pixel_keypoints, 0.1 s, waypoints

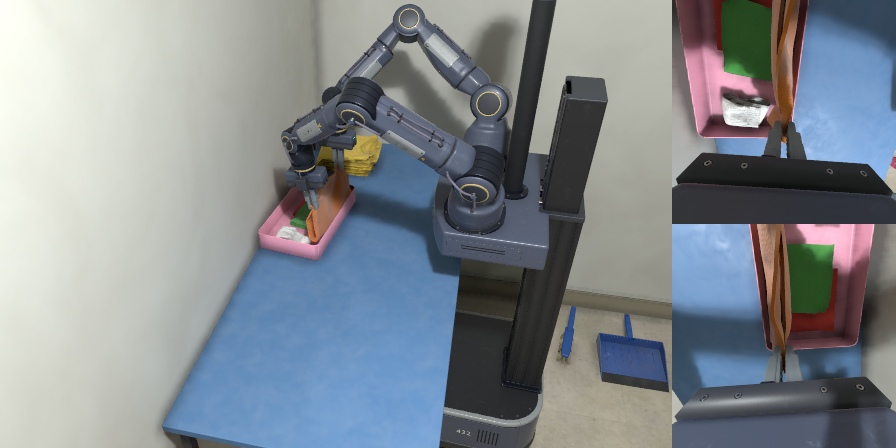R 9 -190 1918, 5 82 57, -93 -17 31, 4. L -66 -57 1745, 17 80 58, 92 8 -38, 7. Base. Camera 1159, -3 -80 -60

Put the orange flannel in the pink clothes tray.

R497361502501412503496410502 L466418501481470500470468502 B500500500
